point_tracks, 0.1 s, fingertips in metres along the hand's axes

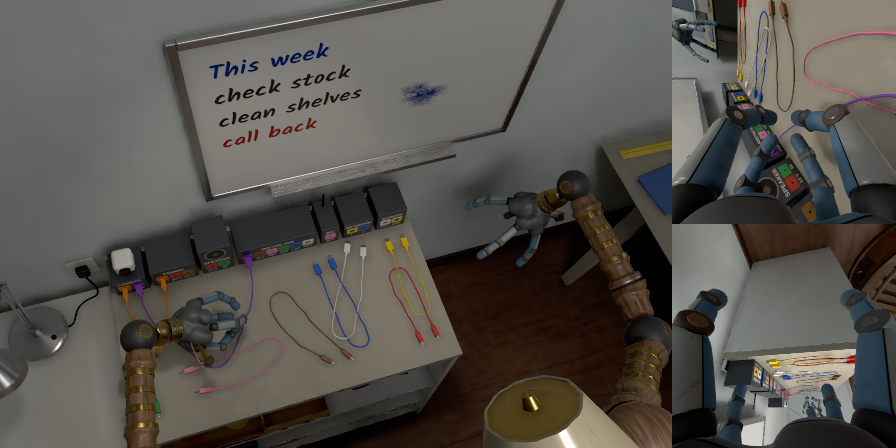R 461 28 1892, -53 45 72, -51 50 -70, 195, tips 0 -110 179, 109 0 179, 0 109 179, -109 0 179. L -267 246 1728, 68 -6 73, 5 100 3, 35, tips 0 27 179, 27 0 179, 0 -27 179, -27 0 179. Base. Camera 1755, 4 -47 -88
0: (525.7, 213.6, 1.806)
1: (507.1, 214.3, 1.967)
2: (481.7, 252.9, 1.817)
3 thumb: (0.000, -0.110, 0.179)
4 index: (0.109, 0.000, 0.179)
5 middle: (0.000, 0.109, 0.179)
6 ring: (-0.109, 0.000, 0.179)
10: (195.6, 324.4, 1.640)
11: (234.2, 327.0, 1.729)
12: (233.1, 306.3, 1.727)
13 thumb: (0.000, 0.027, 0.179)
14 index: (0.027, 0.000, 0.179)
15 middle: (0.000, -0.027, 0.179)
16 ring: (-0.027, 0.000, 0.179)
base: (0.000, 0.000, 0.000)

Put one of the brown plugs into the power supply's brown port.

0: (525.8, 213.7, 1.806)
1: (507.1, 214.4, 1.967)
2: (481.7, 252.9, 1.817)
10: (205.4, 323.0, 1.643)
11: (243.7, 330.5, 1.727)
12: (245.6, 309.8, 1.725)
13 thumb: (0.000, 0.028, 0.179)
